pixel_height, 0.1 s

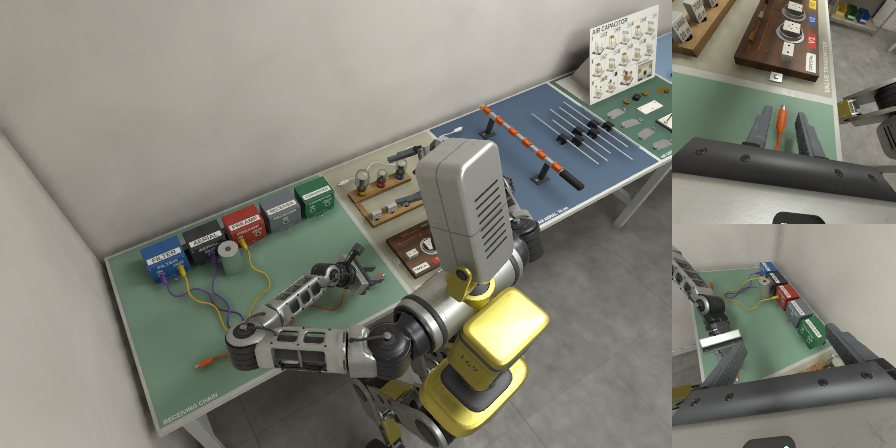R 168 853 814, -88 47 4, -14 -35 92, 110. L 125 1119 686, 69 60 39, 49 0 -87, 34. Base. Camera 1156, 1 79 61, 100 -1 0

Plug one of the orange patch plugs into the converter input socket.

R396179303 L375275022500500500500 B500500500
